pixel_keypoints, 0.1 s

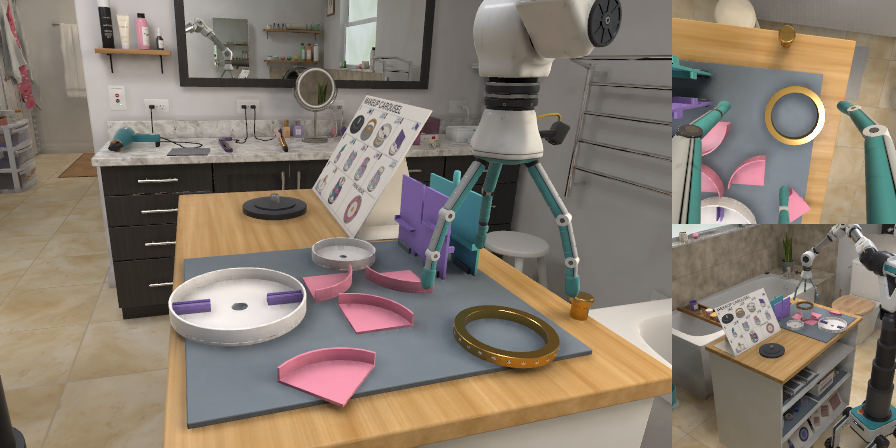R 202 57 623, 0 95 32, -13 32 -94, 175, tips 0 -96 200, 83 48 200, -83 48 200. Base. Camera 1219, 3 -95 -32

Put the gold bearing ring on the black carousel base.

R687469484659558487693663483i500500500 B500500500
